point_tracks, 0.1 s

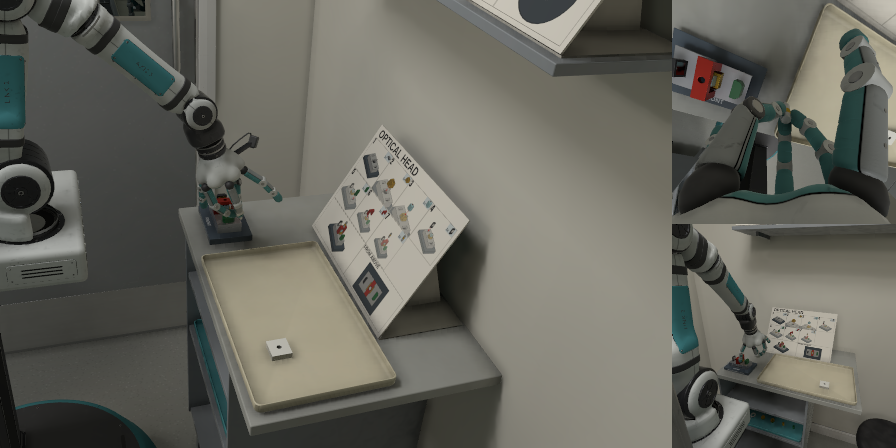R -218 -33 1588, 24 77 60, -18 64 -75, 6, tips 0 -10 145, 90 -29 145, 8 10 146, -5 9 146, -89 -29 145. Base. Camera 1808, 10 -84 -53
0: (217.0, 162.9, 1.517)
1: (236.9, 204.0, 1.598)
2: (233.6, 211.4, 1.578)
3: (0.000, -0.010, 0.145)
4: (0.090, -0.029, 0.145)
5: (0.008, 0.010, 0.146)
6: (-0.005, 0.009, 0.146)
7: (-0.089, -0.029, 0.145)
base: (0.000, 0.000, 0.000)

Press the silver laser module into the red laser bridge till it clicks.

0: (220.6, 149.9, 1.557)
1: (233.9, 189.7, 1.648)
2: (226.6, 203.0, 1.606)
3: (0.000, 0.026, 0.113)
4: (0.089, -0.029, 0.145)
5: (-0.014, -0.021, 0.115)
6: (0.014, -0.019, 0.117)
